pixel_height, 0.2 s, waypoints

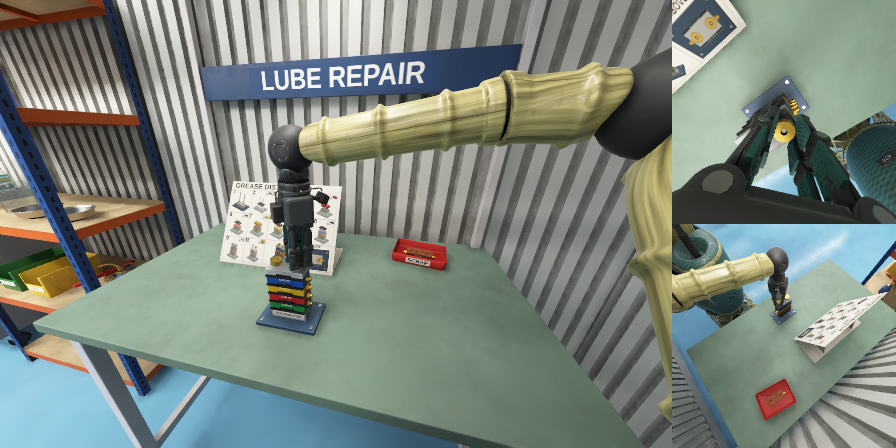R -85 260 440, -1 100 0, 42 0 -91, 23. Base. Camera 435, 0 38 93, 100 0 0

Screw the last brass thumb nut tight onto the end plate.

R297257174499608499492 B500500500
